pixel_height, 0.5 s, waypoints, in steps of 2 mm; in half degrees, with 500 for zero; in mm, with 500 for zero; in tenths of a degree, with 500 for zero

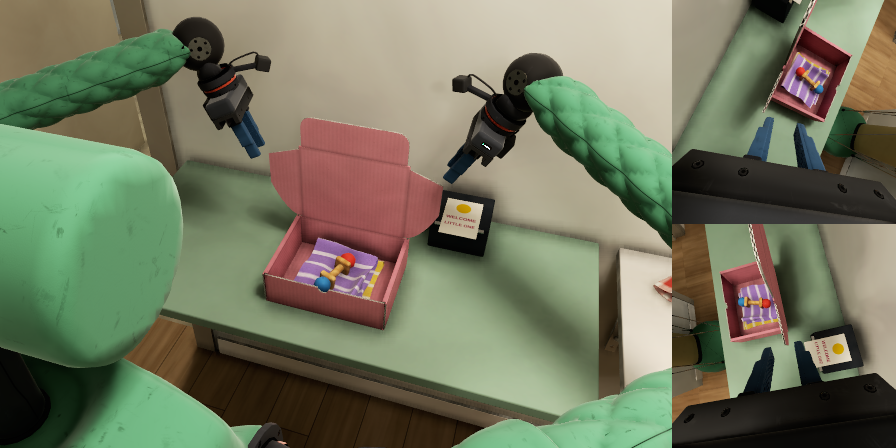R 207 627 865, -44 88 15, 32 0 95, 30. L -151 633 948, 40 91 -11, -10 -8 -99, 30. Base. Camera 1689, 0 66 75, 100 0 0

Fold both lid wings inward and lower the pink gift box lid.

R453168531 L258132532507524490500 B500500500
